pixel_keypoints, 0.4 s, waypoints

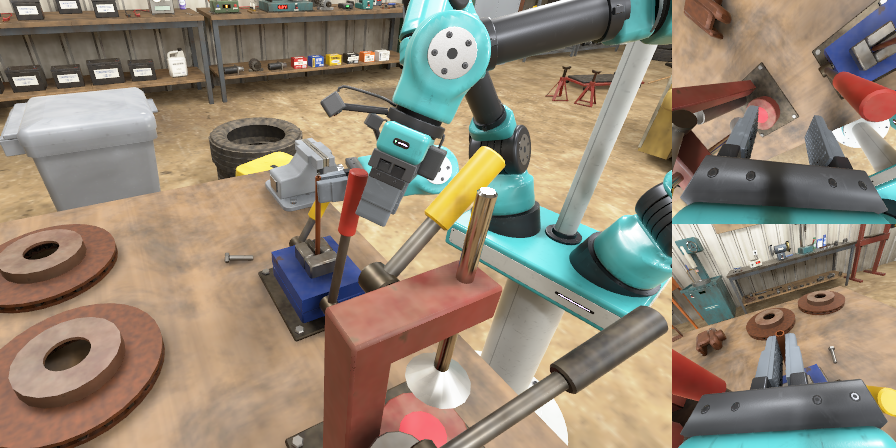R -20 -60 681, -97 18 -15, -23 -55 81, 8. L 55 -23 515, -35 87 34, 31 -24 92, 59. Camera 562, 3 -83 -56

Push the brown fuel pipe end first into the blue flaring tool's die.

R553440511488461517485452507
